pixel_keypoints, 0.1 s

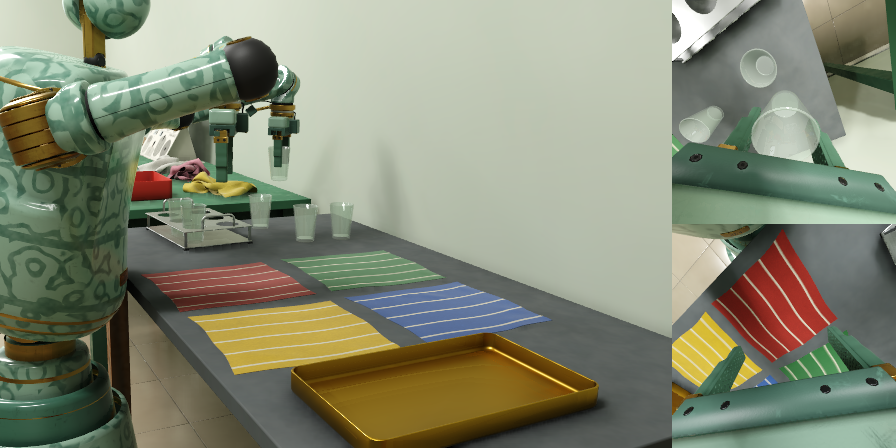R -215 -101 1392, -3 98 20, -6 -20 98, 110. L -147 -170 1953, -3 98 21, 20 -20 96, 60. Base. Camera 400, 3 -98 -20

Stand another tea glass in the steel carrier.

R388327500385428500391415500 L429338493432403490424408494 B500500500
